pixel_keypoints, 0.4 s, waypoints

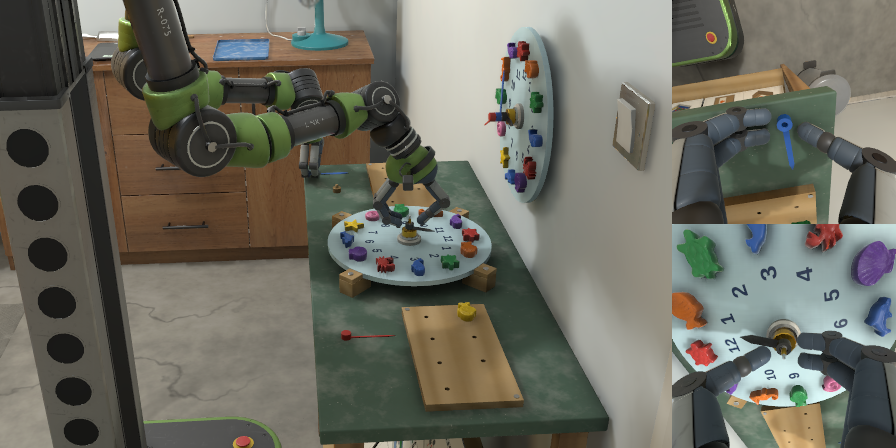R 134 1 1480, 1 90 44, -100 -2 7, 26, tips 0 -22 129, 12 21 131, -12 21 130. L -49 -119 1869, 3 86 50, 18 -50 85, 26, tips 0 22 130, 12 -21 131, -12 -21 131. Base. Camera 728, -1 -90 -44

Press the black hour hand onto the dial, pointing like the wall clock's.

R575410501583502501562502500t500500499i500500500m500500500 L476350500t500500500i500500500m500500500 B500500500
